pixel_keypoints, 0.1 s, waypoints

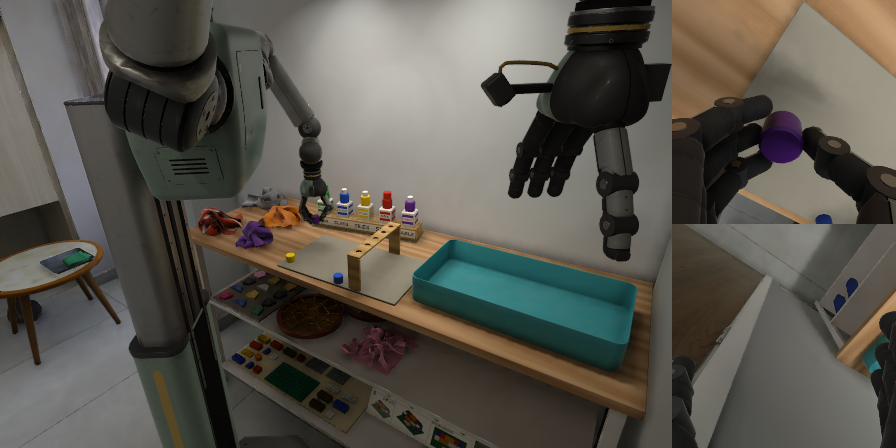R 234 -17 398, 5 91 41, 0 -41 91, 126, tips 0 -75 145, 23 74 147, 0 74 147, -23 74 147. L -71 -23 1407, 5 91 41, 100 -2 -9, 25, tips 0 21 144, 23 -17 145, 0 -22 147, -23 -15 145. Base. Camera 670, -5 -91 -41

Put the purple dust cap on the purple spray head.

R757286501778522502698439501 L491416489497466490488466489t500495498i500500500m500507498r500500499 B500500500
